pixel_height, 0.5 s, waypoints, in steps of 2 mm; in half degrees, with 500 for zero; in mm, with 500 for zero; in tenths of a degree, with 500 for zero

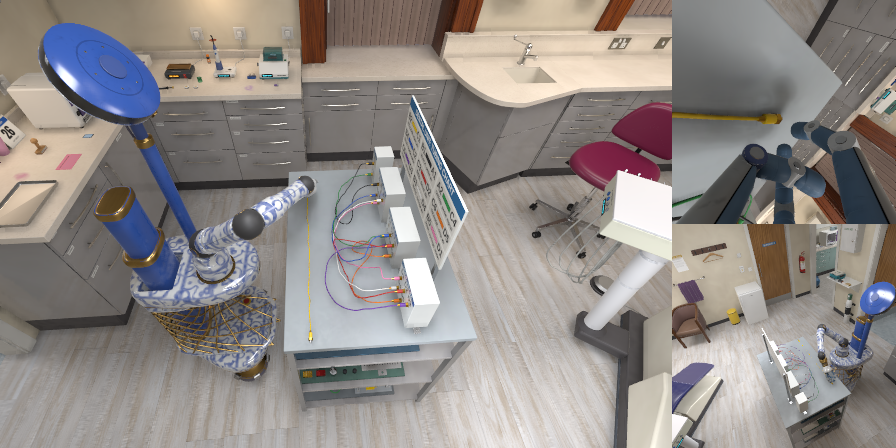R -116 1027 1115, -4 70 71, -6 -71 70, 26, tips 0 29 102, 15 9 147, -15 9 146. Base. Camera 1968, 1 75 66, 100 -2 0

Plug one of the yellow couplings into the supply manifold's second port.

R306193452500502500499t500500500i500498499m500499500 B500500500
